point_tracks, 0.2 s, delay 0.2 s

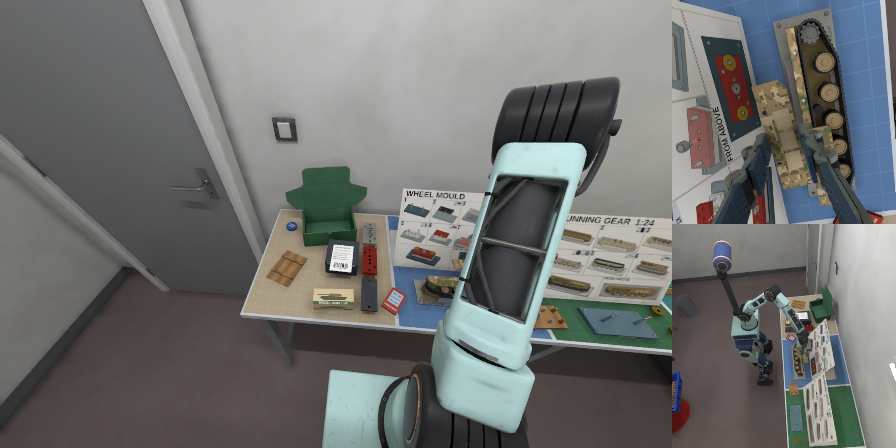R 460 124 738, 3 67 75, -4 75 -66, 35. Base. Head 6 46. Camera 747, 0 -70 -72
0: (492.8, 238.3, 0.649)
1: (471.6, 253.7, 0.757)
2: (477.9, 268.0, 0.720)
base: (0.000, 0.000, 0.000)
head: (0.099, 0.800)

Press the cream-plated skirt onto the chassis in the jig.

0: (497.9, 245.0, 0.674)
1: (478.5, 264.7, 0.766)
2: (480.7, 269.7, 0.753)
